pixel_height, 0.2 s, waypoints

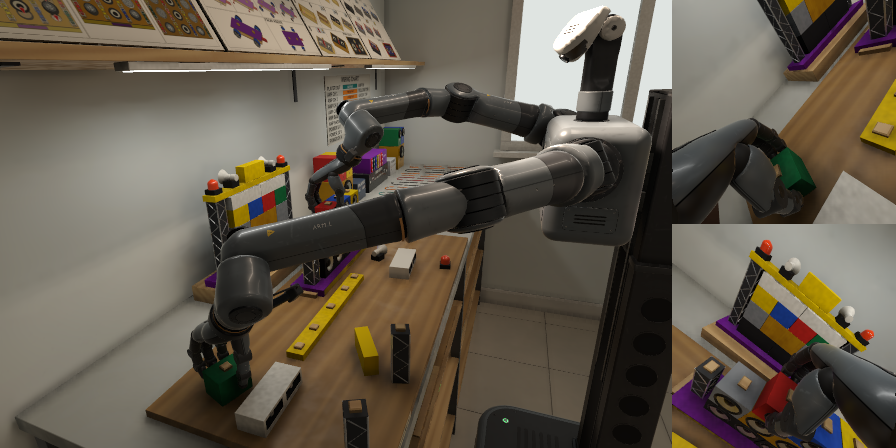R -40 319 1007, 1 100 -1, -92 1 39, 45, tips 17 15 124, 26 76 125, 6 77 125, -15 76 121. L -201 458 569, 0 100 0, 73 0 -68, 48, tips 17 -13 124, 26 -78 125, 6 -77 125, -15 -77 121. Base. Camera 508, -2 34 94, 100 5 0

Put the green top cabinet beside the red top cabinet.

R326208189500500500486t501519497i499490499m500495499r500498500 L230369051500499500486t500500499i500501500m500501500r500501500 B500500500
